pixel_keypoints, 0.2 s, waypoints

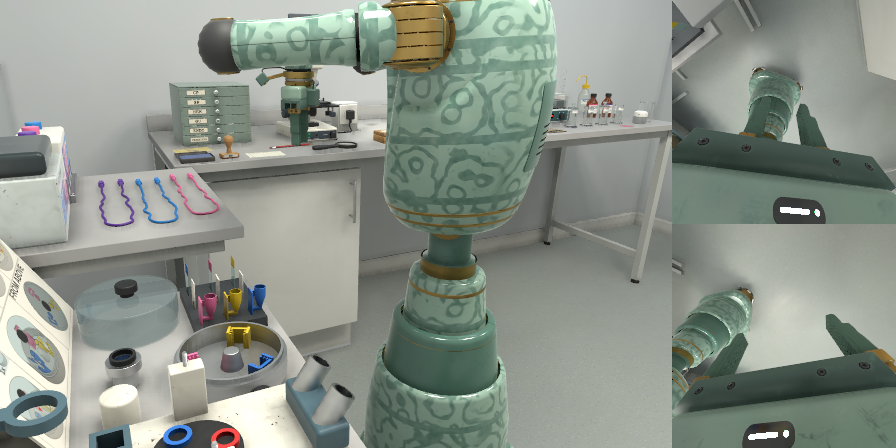R 326 -369 1659, -1 95 33, 41 -29 86, 110. L -85 -200 1207, -1 94 33, 28 -32 91, 38. Base. Camera 483, 1 -94 -33

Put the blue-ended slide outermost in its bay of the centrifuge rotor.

R602270500595331500604325500 L447304469452382470445389468 B500500500
